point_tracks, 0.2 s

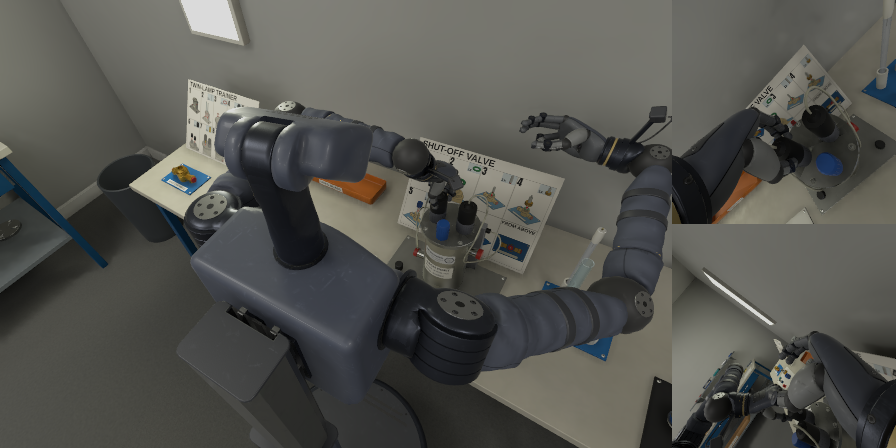R 418 -190 831, -99 9 7, -2 -75 66, 49, tips 15 15 124, 23 79 125, 6 79 125, -10 40 67, -21 39 60. L 260 -60 969, 11 65 75, -73 56 -38, 31, tips 16 -25 124, 26 -68 126, 7 -73 126, -10 -40 60, -21 -39 54. Base. Camera 1034, -12 -65 -75
0: (589.9, 128.0, 0.823)
1: (537.2, 144.0, 0.808)
2: (525.8, 124.5, 0.854)
3: (0.015, 0.015, 0.124)
4: (0.023, 0.079, 0.125)
5: (0.006, 0.079, 0.125)
6: (-0.010, 0.040, 0.067)
7: (-0.021, 0.039, 0.060)
10: (444.2, 161.4, 0.879)
11: (433.0, 204.3, 0.959)
12: (445.9, 193.2, 0.979)
13: (0.016, -0.025, 0.124)
14: (0.026, -0.068, 0.126)
15: (0.007, -0.073, 0.126)
16: (-0.010, -0.040, 0.060)
17: (-0.021, -0.039, 0.054)
base: (0.000, 0.000, 0.000)

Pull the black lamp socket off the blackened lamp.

0: (589.7, 127.9, 0.821)
1: (536.8, 144.0, 0.806)
2: (525.4, 124.4, 0.852)
3: (0.015, 0.014, 0.124)
10: (444.1, 157.7, 0.868)
11: (435.0, 199.7, 0.951)
12: (444.1, 191.8, 0.965)
13: (0.020, -0.062, 0.109)
14: (0.021, -0.047, 0.119)
15: (0.006, -0.050, 0.118)
16: (-0.010, -0.040, 0.058)
17: (-0.021, -0.039, 0.053)
